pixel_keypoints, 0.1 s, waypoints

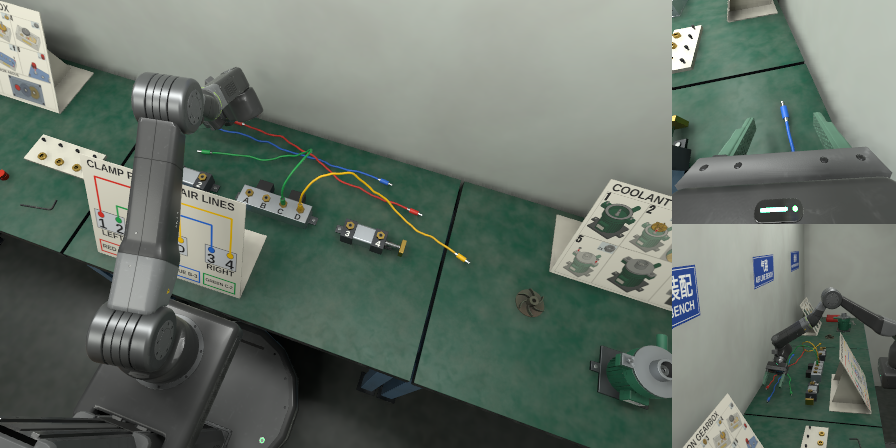R -401 -337 1280, -71 -8 70, 47 -79 39, 80. Base. Camera 1088, 3 -43 -90

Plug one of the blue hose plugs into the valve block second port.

R389330504363347510374326497 B500500500
